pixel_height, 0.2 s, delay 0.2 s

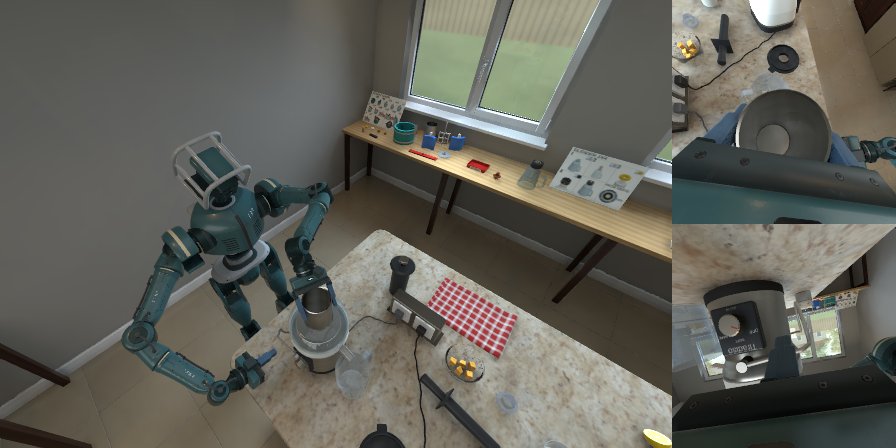R -258 1042 412, 65 29 70, -73 0 68, 0. L -73 796 448, 29 77 -57, -89 0 -46, 93. Base. Camera 1161, -2 69 72, 100 3 0

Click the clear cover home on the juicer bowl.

R272352118 L318307361494500497490 B500500500
